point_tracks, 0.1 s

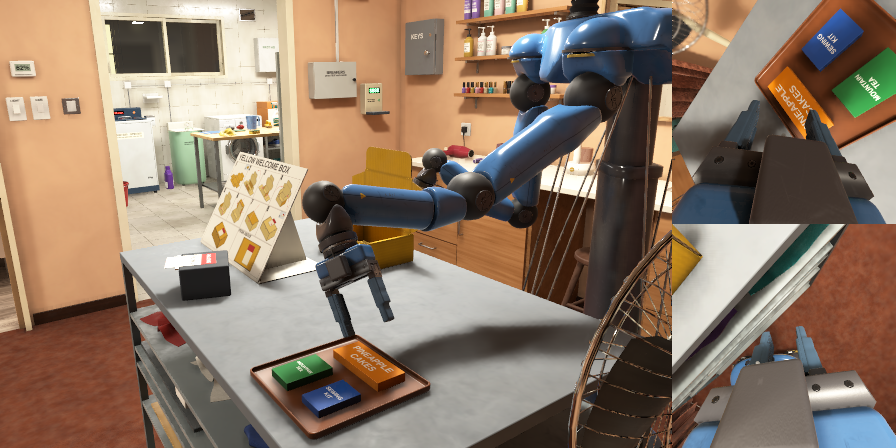R 216 3 1693, -38 89 25, 2 -27 96, 34. L 52 164 893, 33 91 -25, -83 41 38, 66. Base. Camera 1316, -3 -96 -26
0: (419.4, 189.9, 1.663)
1: (404.2, 226.4, 1.667)
2: (402.5, 221.8, 1.719)
10: (341.8, 254.6, 0.923)
11: (344.3, 329.6, 0.909)
12: (388.2, 312.1, 0.876)
base: (0.000, 0.000, 0.000)

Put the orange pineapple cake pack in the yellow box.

0: (419.4, 189.9, 1.663)
1: (404.2, 226.4, 1.667)
2: (402.5, 221.9, 1.719)
10: (341.2, 254.9, 0.922)
11: (348.7, 328.6, 0.920)
12: (382.8, 313.8, 0.863)
